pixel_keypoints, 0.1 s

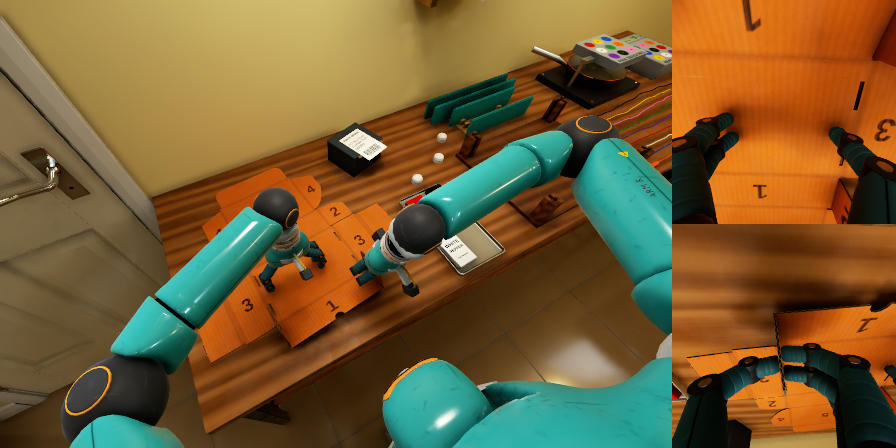R 76 97 640, -18 38 91, -85 41 -34, 0, tips 0 -11 129, 12 4 130, -12 5 131. L -94 112 673, 1 58 82, -84 44 -30, 103, tips 0 59 145, 12 -63 146, -12 -59 146. Base. Camera 631, -1 -58 -82

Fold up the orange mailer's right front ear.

R540516528531551515523557515t500511492i500491495m500490492 L451537515437595515479561508t500495502i500505501m500500501 B500500500
